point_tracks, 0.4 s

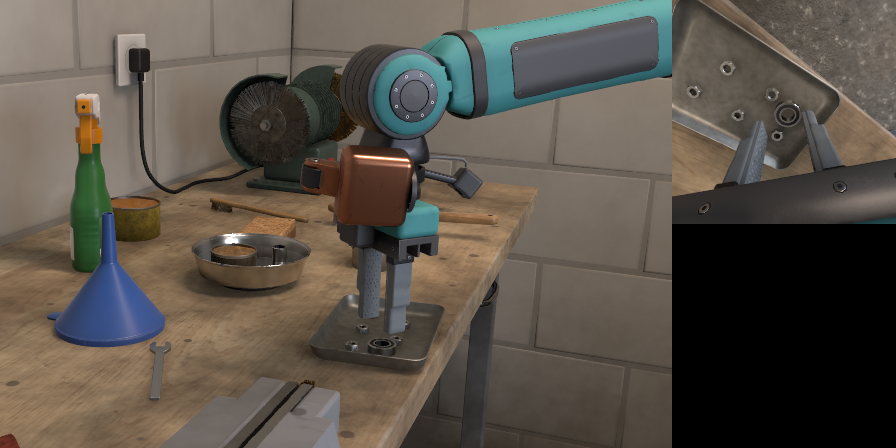R 46 90 870, -4 97 25, 51 23 -83, 36. Camera 345, 4 -97 -25
0: (386.7, 196.2, 0.840)
1: (365.4, 303.5, 0.893)
2: (396.4, 321.0, 0.847)

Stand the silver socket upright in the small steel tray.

0: (343.5, 142.6, 0.913)
1: (326.3, 244.8, 0.966)
2: (352.9, 257.9, 0.919)
